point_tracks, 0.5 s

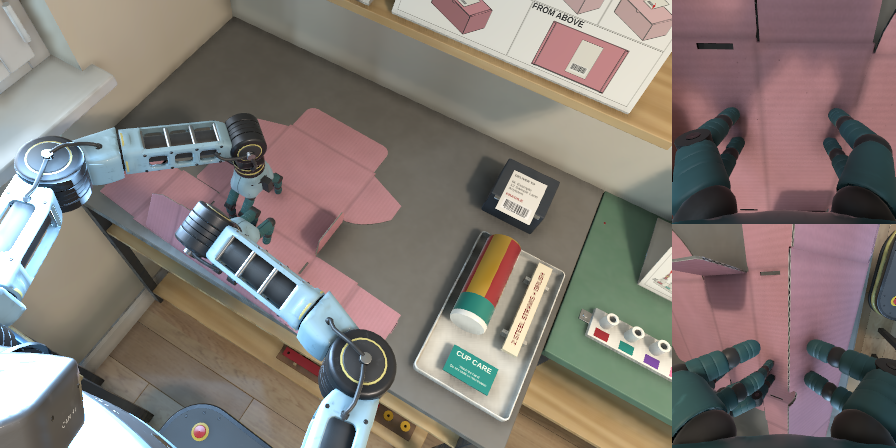R -162 48 955, 16 18 97, -54 84 -7, 41, tips 19 -29 113, 19 28 112, -19 28 112, -19 -28 112. L -174 -47 1071, -5 48 88, 56 -71 42, 93, tips 19 54 131, 19 -54 132, -19 -54 131, -19 54 131. Base. Camera 940, 5 -48 -88
0: (228.9, 238.7, 0.839)
1: (260.3, 234.8, 0.957)
2: (243.1, 261.0, 0.953)
3: (0.019, -0.029, 0.113)
4: (0.019, 0.028, 0.112)
5: (-0.019, 0.028, 0.112)
6: (-0.019, -0.028, 0.112)
10: (249.5, 169.6, 0.965)
11: (270.9, 183.8, 1.094)
12: (238.3, 219.6, 1.047)
13: (0.019, 0.054, 0.131)
14: (0.019, -0.054, 0.132)
15: (-0.019, -0.054, 0.131)
16: (-0.019, 0.054, 0.131)
base: (0.000, 0.000, 0.000)

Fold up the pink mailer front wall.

0: (243.1, 233.2, 0.874)
1: (271.7, 229.8, 0.992)
2: (255.4, 254.7, 0.989)
4: (0.019, 0.027, 0.111)
5: (-0.019, 0.027, 0.112)
10: (249.4, 173.1, 0.973)
11: (269.9, 187.8, 1.101)
12: (239.4, 221.4, 1.056)
13: (0.019, 0.052, 0.131)
14: (0.019, -0.050, 0.132)
15: (-0.019, -0.051, 0.133)
16: (-0.019, 0.050, 0.132)
